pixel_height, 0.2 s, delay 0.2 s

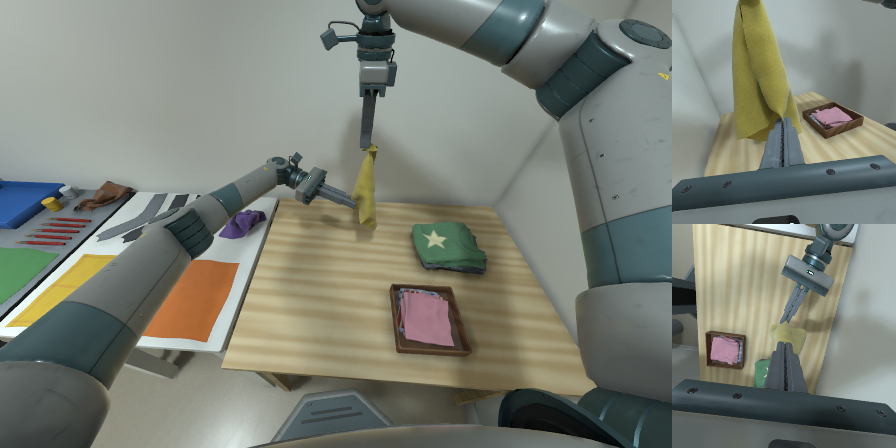R 71 260 516, 0 100 0, 7 0 100, 1. L 53 458 516, 91 21 -35, -36 -1 -93, 2. Base. Camera 658, 0 73 68, 100 0 0

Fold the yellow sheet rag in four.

R362144395500499501501 L345203202504499507501 B500500500
